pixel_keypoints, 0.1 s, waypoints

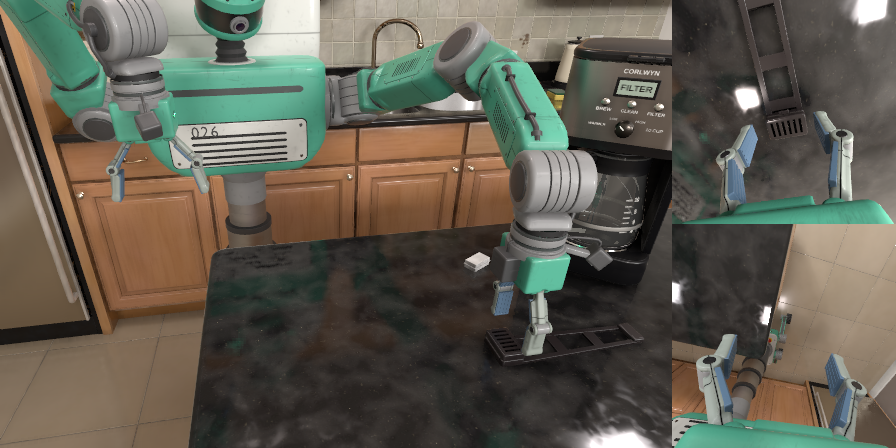R -248 -46 636, 2 88 48, -98 12 -18, 99. L 249 142 616, 0 88 47, 18 46 -87, 69. Base. Camera 460, 0 -88 -47

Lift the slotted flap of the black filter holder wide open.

R312333496365453491300464501 L692559515692700514658636512 B500500500
